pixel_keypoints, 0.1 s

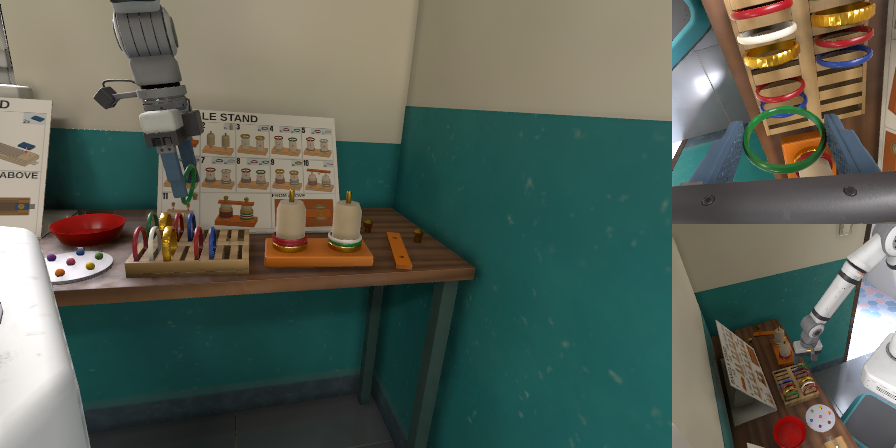R -253 -70 611, 8 91 42, -10 -41 91, 67. Base. Camera 302, 7 -95 -32

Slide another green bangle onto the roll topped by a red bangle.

R348312485350436501367411491 B500500500
